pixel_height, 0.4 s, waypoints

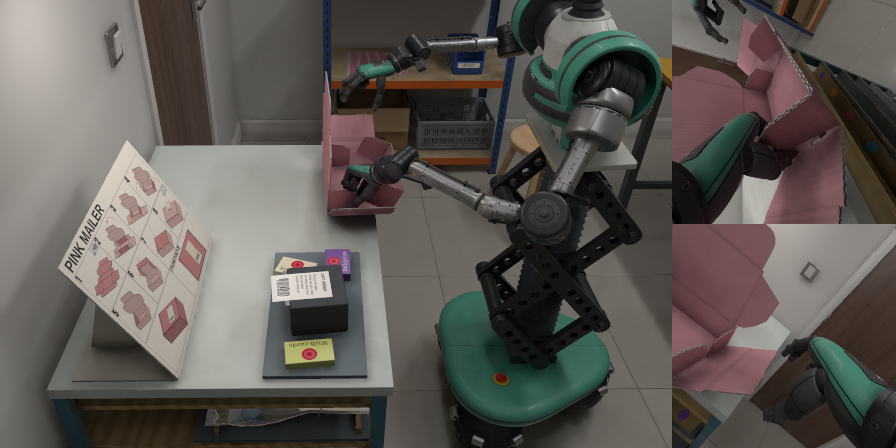R 68 778 1676, -37 92 -14, -90 -39 -21, 84, tips 15 -3 124, 24 96 125, 6 96 125, -10 40 66, -21 39 59. L 38 878 1300, -51 85 -9, 19 1 -98, 0, tips 13 -40 124, 24 -51 126, 7 -51 123, -10 -43 56, -22 -42 51. Base. Camera 901, 0 58 81, 100 0 0

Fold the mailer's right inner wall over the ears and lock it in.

R369114075485531502501t500500500i500500500m500500500r500500500l500500500 L351210006499500497500t508465481i494521489m498513493r500500500l501500500 B500500500
